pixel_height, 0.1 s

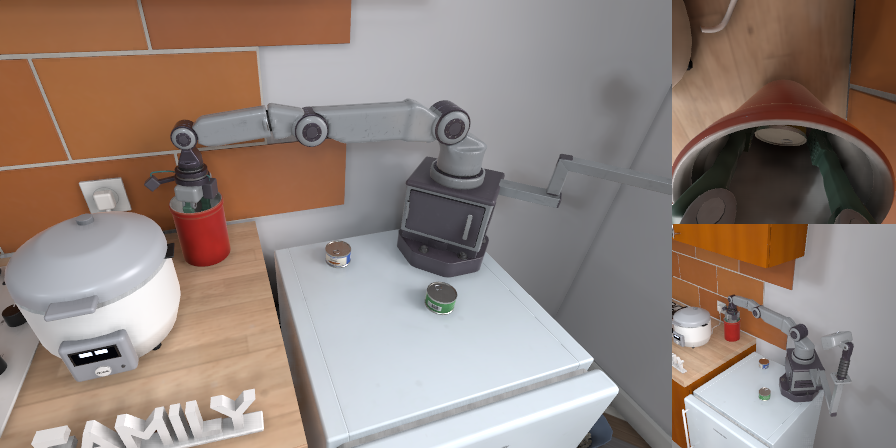R -297 493 704, -4 100 -1, 10 1 100, 62. Camera 627, 1 56 83, 100 -2 0

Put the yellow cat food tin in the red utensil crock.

R199223142500500500501
